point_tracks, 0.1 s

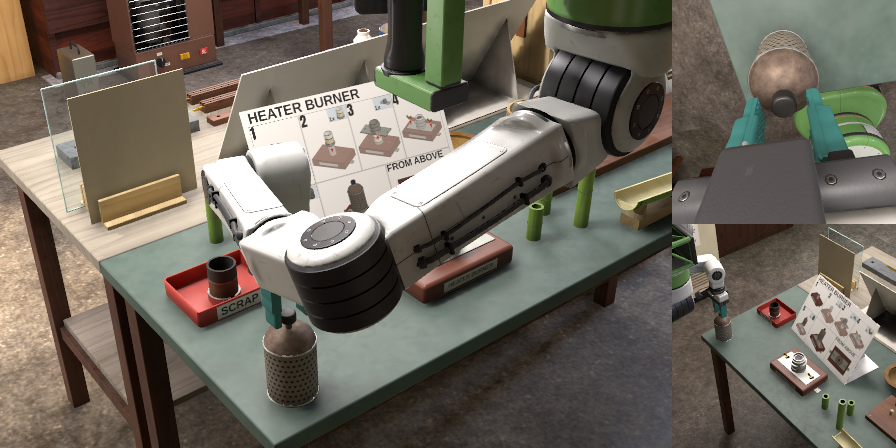R -68 125 1272, 2 86 51, 80 -33 50, 42. Base. Camera 911, -3 -86 -51
0: (283.2, 239.2, 1.210)
1: (269.9, 317.8, 1.256)
2: (305.3, 301.8, 1.287)
base: (0.000, 0.000, 0.000)

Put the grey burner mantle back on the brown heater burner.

0: (282.8, 243.0, 1.216)
1: (277.4, 317.6, 1.269)
2: (297.2, 308.6, 1.286)
